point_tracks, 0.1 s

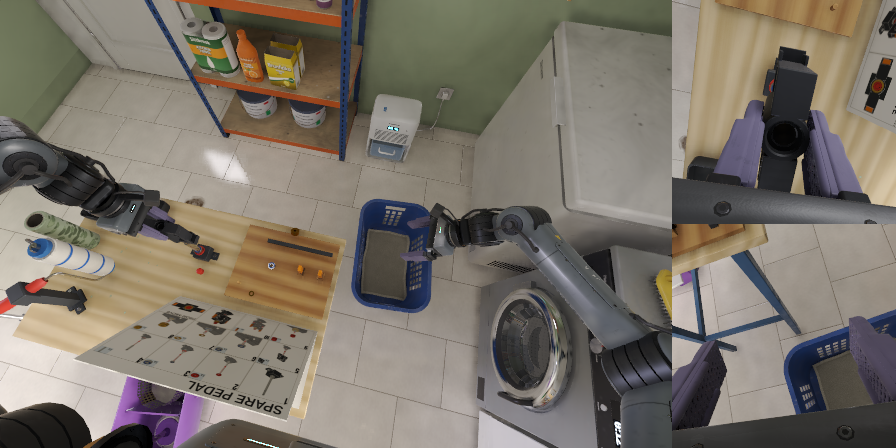R 210 46 786, -64 16 75, 30 -84 44, 94. L -399 9 639, 17 39 91, -19 91 -36, 32. Base. Camera 844, 0 -36 -93
0: (449.2, 233.6, 0.696)
1: (405.2, 257.2, 0.761)
2: (412.7, 222.3, 0.811)
10: (115.8, 203.3, 0.530)
11: (157.3, 237.3, 0.630)
12: (166.5, 216.7, 0.648)
base: (0.000, 0.000, 0.000)

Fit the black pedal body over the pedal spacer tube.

0: (449.2, 233.6, 0.696)
1: (405.2, 257.3, 0.761)
2: (412.7, 222.3, 0.811)
10: (117.7, 204.3, 0.546)
11: (158.0, 236.1, 0.647)
12: (166.4, 219.1, 0.662)
